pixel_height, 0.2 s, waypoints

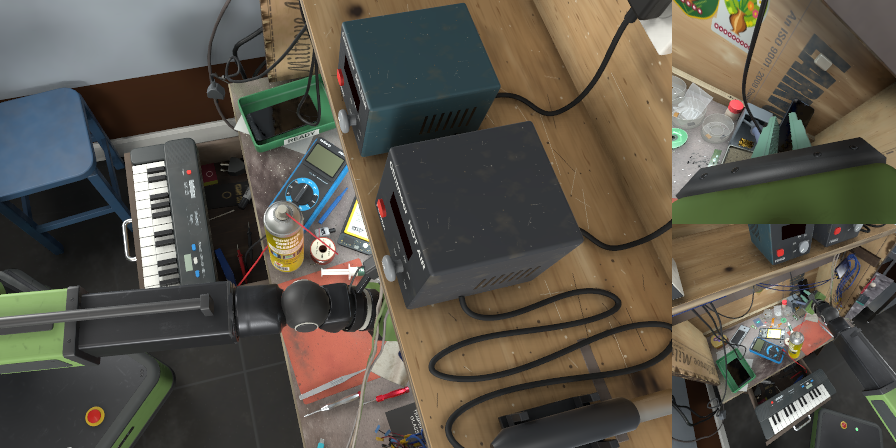R 231 870 201, 93 36 4, 30 -71 -64, 20. Camera 1024, 5 92 38, 100 -5 0

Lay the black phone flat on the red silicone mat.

R461320153528511501500
